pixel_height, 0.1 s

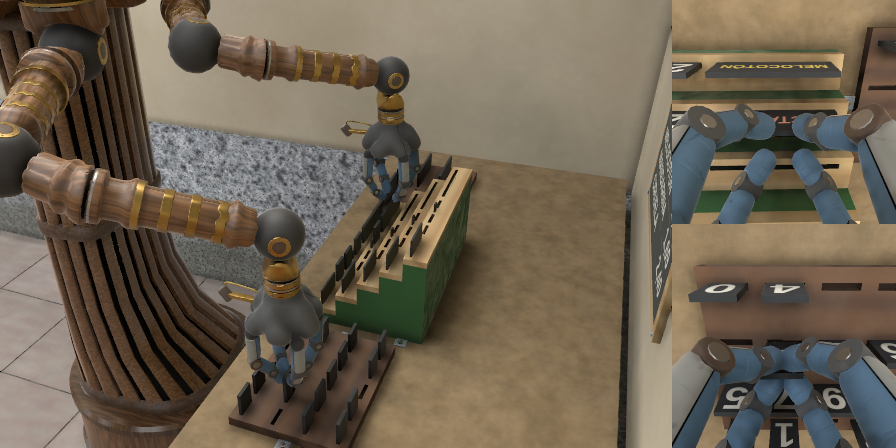R -95 813 866, 0 100 -1, 92 0 40, 6, tips 0 -13 177, 12 -2 176, -2 12 177, -13 1 176. L 122 740 1403, 4 100 1, -40 1 92, 28, tips 0 24 179, 24 0 179, 0 -24 179, -24 0 179. Base. Camera 880, -1 51 86, 100 1 0

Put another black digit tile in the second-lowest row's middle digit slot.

R287357097500500500494t500516490i478505486m503478485r522496485 L392179147500500500501t500500500i500500500m500500500r499500499 B500500500
